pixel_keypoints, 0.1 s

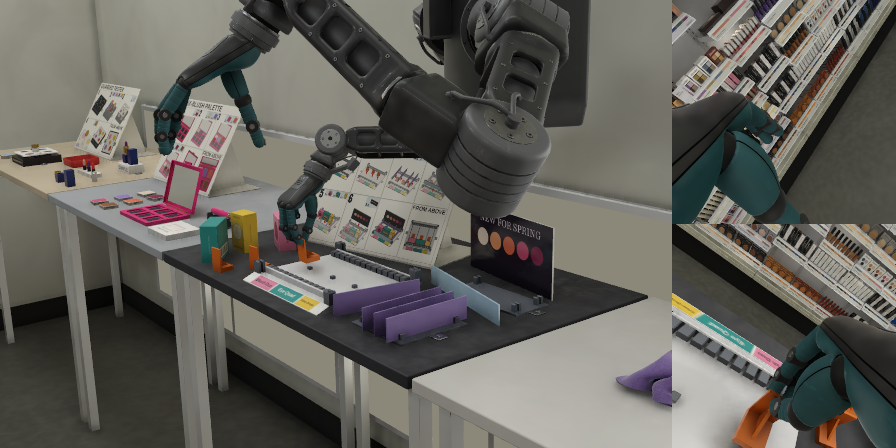R -77 31 1996, 4 97 25, -83 17 -53, 0, tips 15 39 123, 23 54 125, 6 53 125, -10 42 56. L -159 -107 1176, 4 97 25, 100 -6 8, 96, tips 15 12 123, 21 -106 124, 4 -106 125, -12 -107 122. Base. Camera 617, -4 -97 -25

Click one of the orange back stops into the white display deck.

R461440501468519500460521500t501512495i498494498m500494497r500500500 B500500500
